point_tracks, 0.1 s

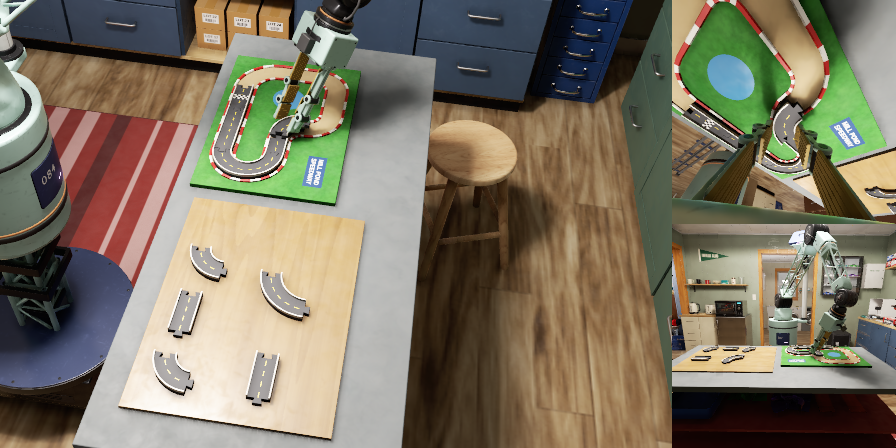R -109 -254 1845, -42 78 46, 58 62 -52, 44. Camera 1262, 5 -67 -74
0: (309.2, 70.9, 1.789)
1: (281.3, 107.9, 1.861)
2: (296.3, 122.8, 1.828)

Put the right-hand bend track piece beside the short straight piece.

0: (309.2, 72.4, 1.793)
1: (282.4, 110.4, 1.862)
2: (295.2, 123.1, 1.834)
